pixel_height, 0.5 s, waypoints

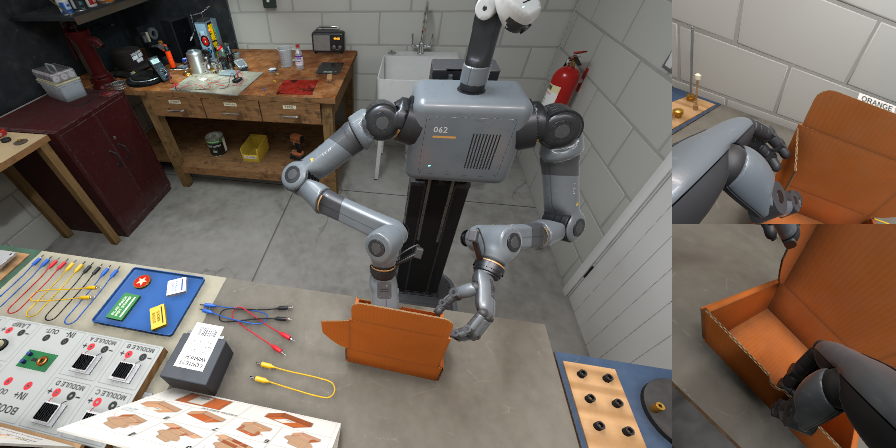R 107 786 455, 4 97 23, -5 23 -97, 0, tips 17 37 123, 24 52 124, 6 49 123, -12 45 119. L 215 659 356, -80 57 -20, -24 0 97, 39, tips 16 -21 124, 27 -79 123, 6 -73 125, -15 -72 121. Base. Camera 831, -3 70 71, 100 4 0

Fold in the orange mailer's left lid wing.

R386311035502500500500t505535482i498480490m500493496r500498499 L463325172501530500509t500506500i500500501m500495500r499494500 B500500500
